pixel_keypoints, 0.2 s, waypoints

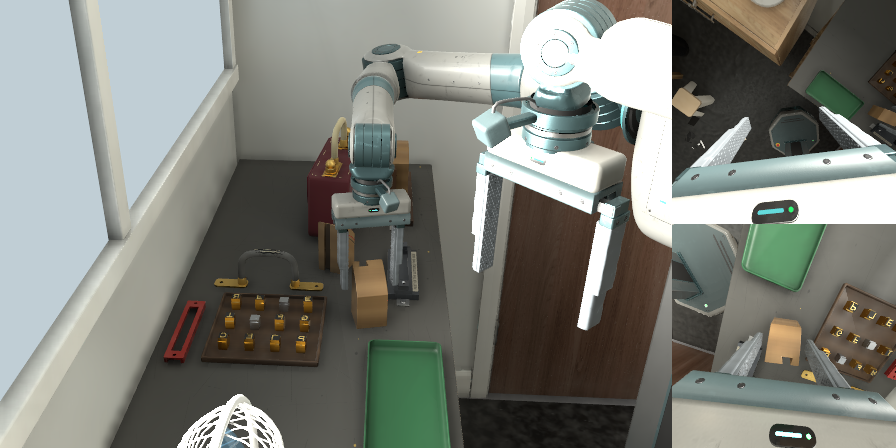R 60 99 1341, 0 88 48, -99 8 -14, 80. L 210 65 792, 0 88 48, -63 -37 68, 128. Base. Camera 812, 0 -88 -48

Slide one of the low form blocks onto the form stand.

R533507507559590506505596507 L711437500643548500755637500 B500500500
